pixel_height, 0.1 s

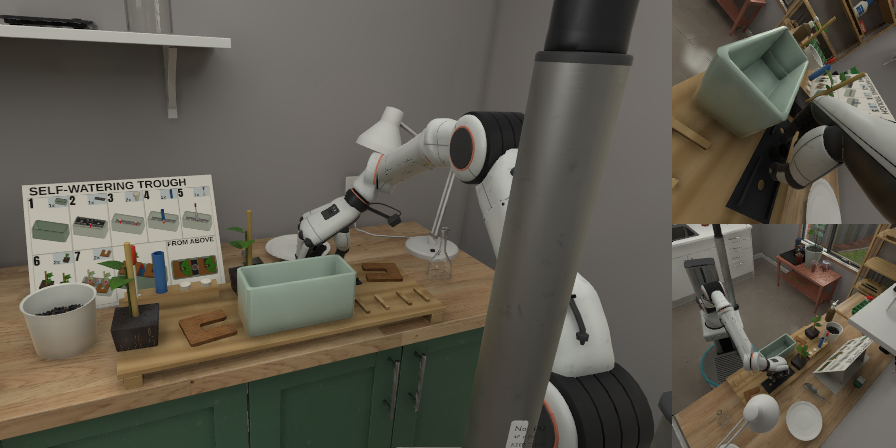R -19 508 1008, -10 97 23, -92 0 -40, 27, tips 22 33 177, 21 100 178, 9 62 105, -14 57 94, -30 56 85. Base. Camera 579, 2 35 94, 100 -5 0

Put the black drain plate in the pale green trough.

R318271070500500500491t500507500i500494500m500500500r500500500l501500500 B500500500
